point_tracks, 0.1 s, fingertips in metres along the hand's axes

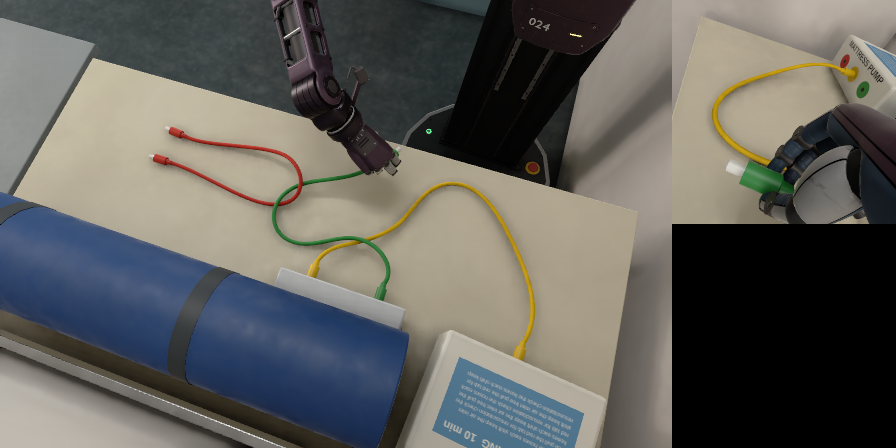R 93 -120 880, 30 17 94, 65 69 -33, 10, tips 13 28 104, 19 53 105, 5 49 105, -8 35 47, -18 35 43. Base. Camera 898, -5 -31 -95
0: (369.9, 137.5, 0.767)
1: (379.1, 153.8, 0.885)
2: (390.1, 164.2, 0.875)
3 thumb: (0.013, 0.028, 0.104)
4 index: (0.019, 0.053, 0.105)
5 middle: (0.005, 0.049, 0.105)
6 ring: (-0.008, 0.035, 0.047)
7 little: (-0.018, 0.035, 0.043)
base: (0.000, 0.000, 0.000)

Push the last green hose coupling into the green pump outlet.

0: (371.1, 137.6, 0.765)
1: (381.8, 155.6, 0.881)
2: (388.9, 162.7, 0.874)
3 thumb: (0.015, 0.049, 0.095)
4 index: (0.018, 0.042, 0.101)
5 middle: (0.005, 0.041, 0.101)
6 ring: (-0.009, 0.035, 0.047)
7 little: (-0.018, 0.035, 0.042)
